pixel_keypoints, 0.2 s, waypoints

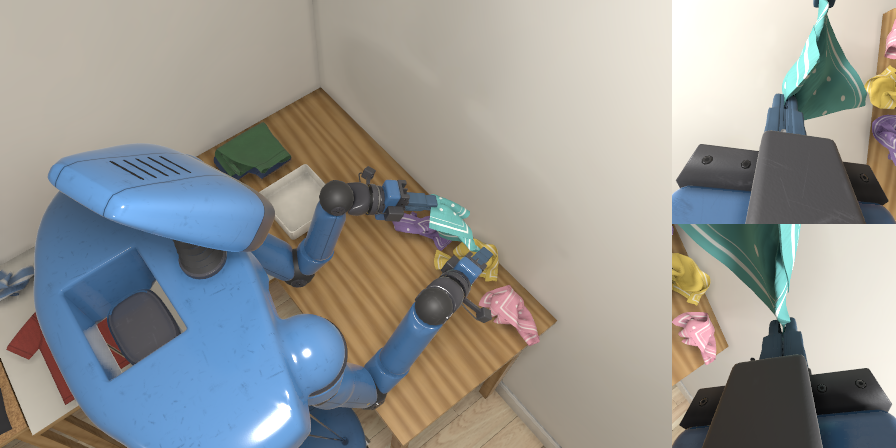R 336 73 1291, 62 -42 66, 30 -65 -70, 6. L 215 -48 1291, 96 4 28, -26 53 81, 2. Base. Camera 2378, -5 -52 -85

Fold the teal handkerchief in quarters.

R619582499646550495649543498 L544463500590472502595462498 B500500500
